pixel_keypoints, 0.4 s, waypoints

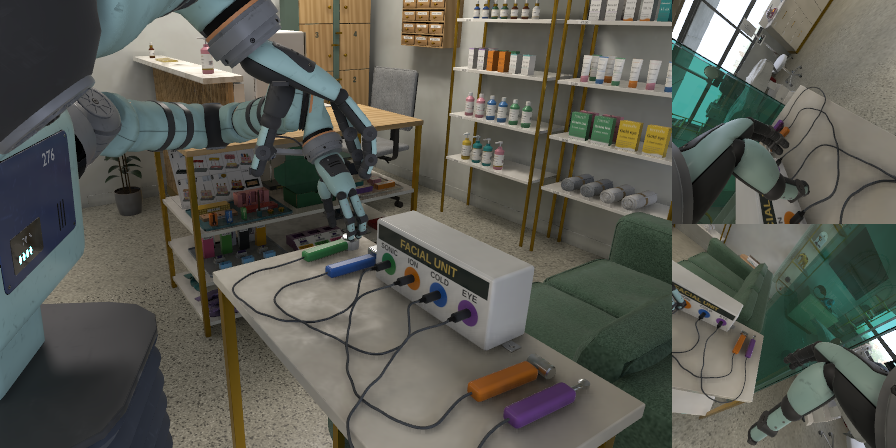R -24 -55 492, 0 93 38, 100 -3 8, 81, tips 13 -10 103, 18 89 104, 3 90 105. L 10 5 833, 11 89 44, -53 -32 78, 48, tips 12 -9 105, 18 -70 105, 4 -69 106. Camera 503, 0 -93 -38

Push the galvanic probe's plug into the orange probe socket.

done
